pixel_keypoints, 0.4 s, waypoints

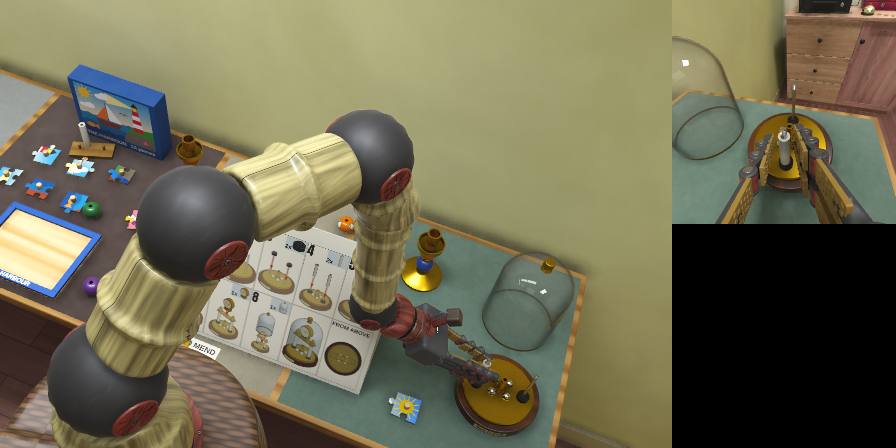R 273 264 1284, 76 46 46, -10 78 -62, 28. Base. Camera 1245, 9 -61 -79

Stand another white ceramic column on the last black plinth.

R577614413624632423628668421 B500500500
